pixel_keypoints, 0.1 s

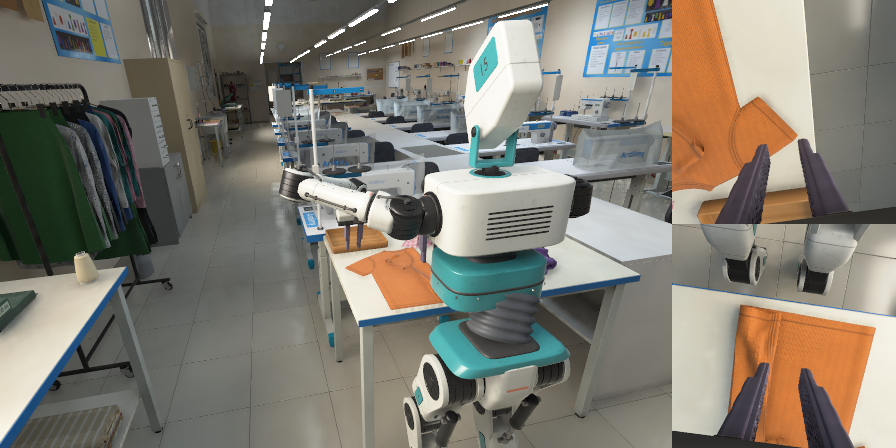R 325 118 1270, 5 93 38, -98 11 -16, 34. L 66 81 1419, -1 78 62, -98 12 -16, 33. Base. Camera 743, -5 -93 -37

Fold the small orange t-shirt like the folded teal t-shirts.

R593501501599547500584550500 L517493500509531500522528500 B499500502
